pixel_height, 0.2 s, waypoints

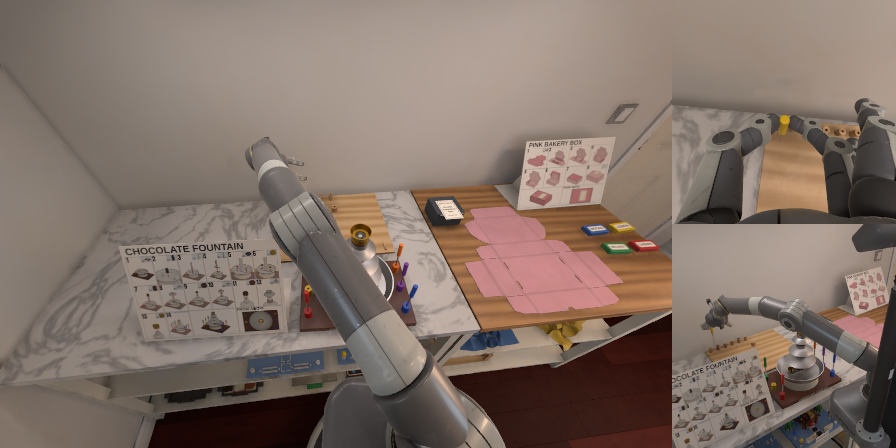R -238 582 863, -8 70 71, 99 -3 15, 8, tips 0 -17 176, 30 100 174, 0 15 178, -30 104 172. Base. Camera 782, 0 71 70, 100 0 0

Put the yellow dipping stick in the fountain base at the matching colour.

R278177207481485489492t500510496i500499501m500485494r500497501 B500500500
